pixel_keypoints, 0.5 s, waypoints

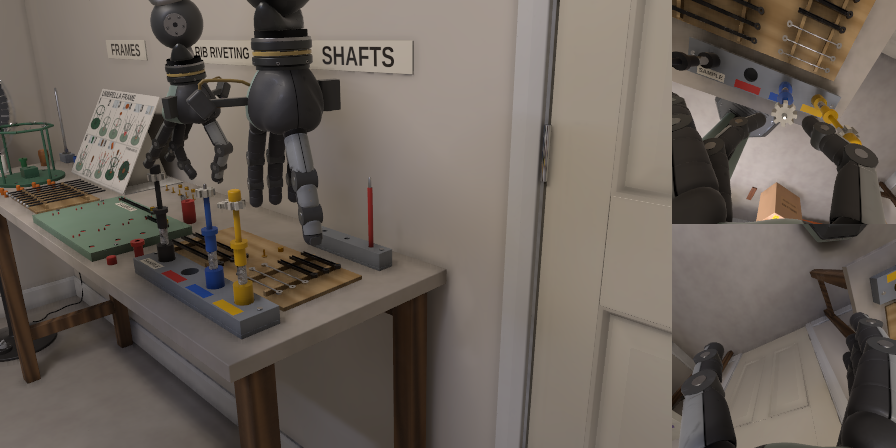R -47 -17 661, 4 95 32, -33 -29 90, 126, tips 0 -75 145, 23 74 147, 0 74 147, -23 74 147. L -218 -87 1017, 8 92 39, 85 14 -51, 38, tips 0 29 145, 23 -99 132, 0 -27 147, -23 -102 129. Base. Camera 465, -4 -95 -32

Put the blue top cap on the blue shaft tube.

R448305501475503501439450501 L391300571413399583395396572t500493499i500498498m500507499r500500500 B500500500
